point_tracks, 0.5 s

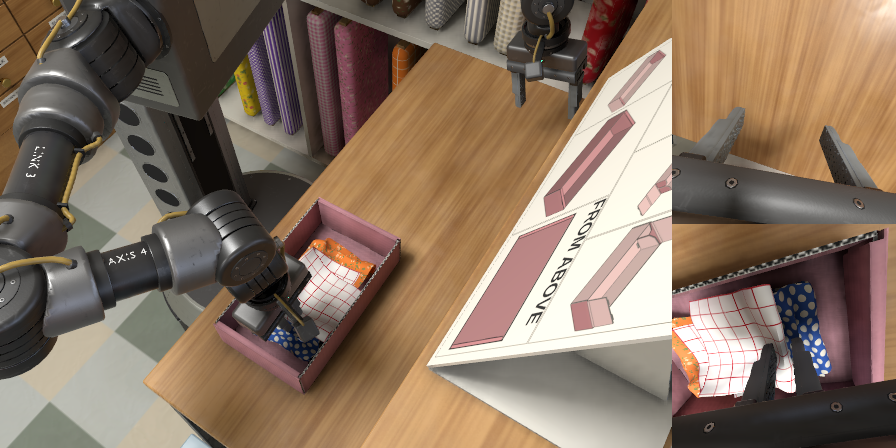R -70 139 936, 17 44 88, -56 78 -28, 18. L 350 -199 1040, 25 63 73, -78 -32 54, 80. Base. Camera 887, -8 -56 -83
0: (267.0, 288.0, 0.830)
1: (295.3, 305.4, 0.941)
2: (280.8, 326.1, 0.930)
10: (545.1, 42.4, 0.952)
11: (517.1, 97.0, 1.067)
12: (575.0, 109.9, 1.013)
base: (0.000, 0.000, 0.000)

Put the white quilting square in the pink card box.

0: (266.1, 286.0, 0.824)
1: (291.3, 309.1, 0.934)
2: (276.1, 329.4, 0.921)
10: (545.0, 42.4, 0.953)
11: (517.2, 97.0, 1.068)
12: (575.1, 109.8, 1.013)
